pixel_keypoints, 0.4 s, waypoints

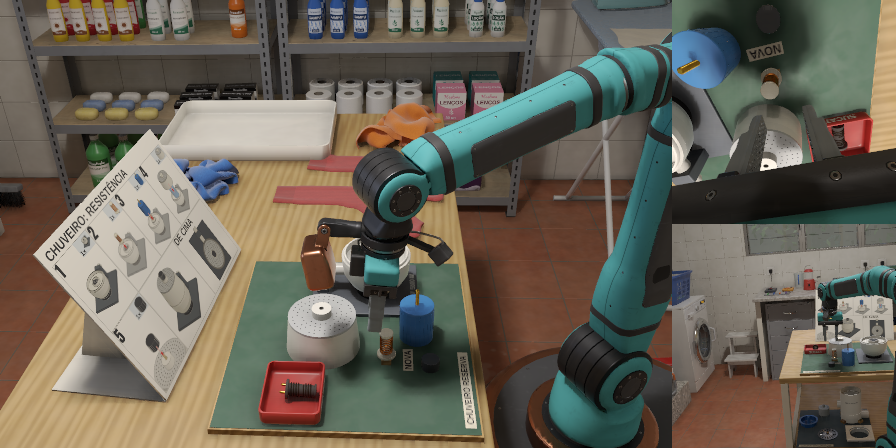R 60 137 1082, -6 85 53, -6 52 -85, 40. Camera 805, -3 -85 -53

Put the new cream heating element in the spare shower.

R550539516550616514550653515
